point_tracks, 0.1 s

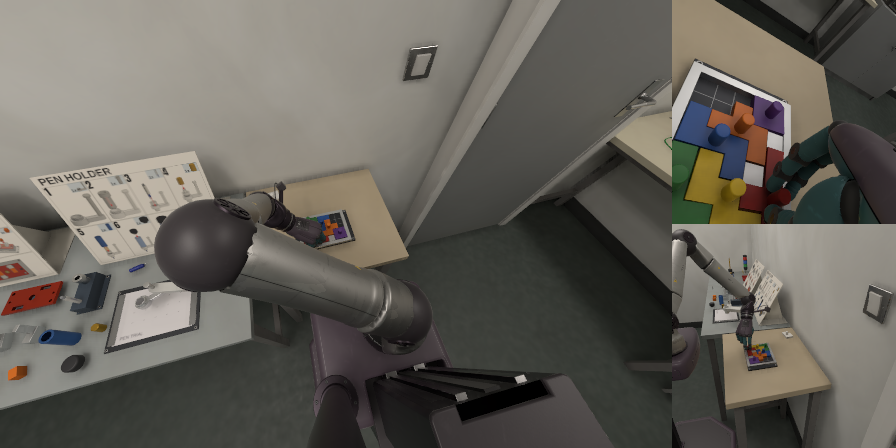R -80 53 763, 2 51 86, 100 5 -5, 9, tips 15 35 124, 24 59 126, 6 60 125, -10 43 56, -22 42 51. Camera 713, 0 -52 -85
0: (306.9, 219.9, 0.660)
1: (307.2, 238.2, 0.764)
2: (315.8, 238.7, 0.762)
3: (0.015, 0.035, 0.124)
4: (0.024, 0.059, 0.126)
5: (0.006, 0.060, 0.125)
6: (-0.010, 0.043, 0.056)
7: (-0.022, 0.042, 0.051)

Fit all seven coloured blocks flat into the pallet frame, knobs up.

0: (305.9, 216.5, 0.646)
1: (305.8, 235.6, 0.749)
2: (315.6, 236.1, 0.748)
3: (0.015, 0.034, 0.124)
4: (0.023, 0.059, 0.125)
5: (0.006, 0.061, 0.125)
6: (-0.010, 0.042, 0.056)
7: (-0.021, 0.041, 0.051)
